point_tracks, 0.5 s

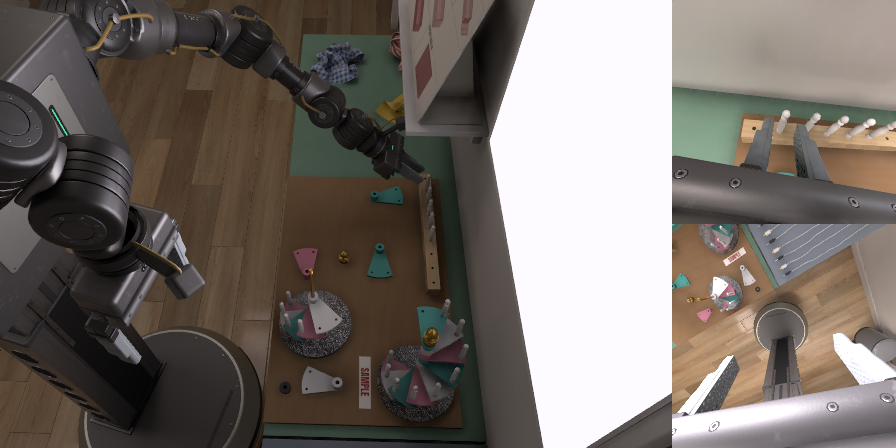R -206 93 624, 1 57 82, -29 79 -54, 110. L 201 -124 1350, 78 45 43, -16 81 -56, 24. Base. Camera 1140, -1 -57 -82
0: (118.9, 248.6, 0.525)
1: (179.4, 257.6, 0.659)
2: (125.1, 357.2, 0.589)
10: (380.6, 147.7, 1.298)
11: (416.2, 179.6, 1.337)
12: (417.6, 165.9, 1.362)
base: (0.000, 0.000, 0.000)

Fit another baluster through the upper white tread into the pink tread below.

0: (119.3, 248.5, 0.525)
1: (179.7, 257.5, 0.659)
2: (125.5, 357.1, 0.589)
10: (388.1, 152.9, 1.309)
11: (423.2, 184.5, 1.348)
12: (424.5, 170.7, 1.373)
